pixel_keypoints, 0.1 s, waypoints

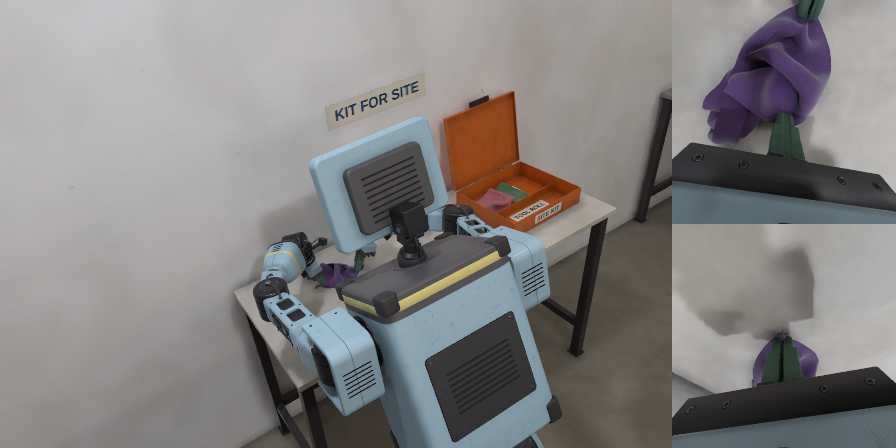R 78 154 1881, -16 88 44, 45 46 -77, 2. L -48 203 1840, 41 66 63, 43 47 -77, 0. Base. Camera 1213, -13 -82 -56

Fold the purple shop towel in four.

R527520502520562499522565504 L470554502487588501484583501 B500500500
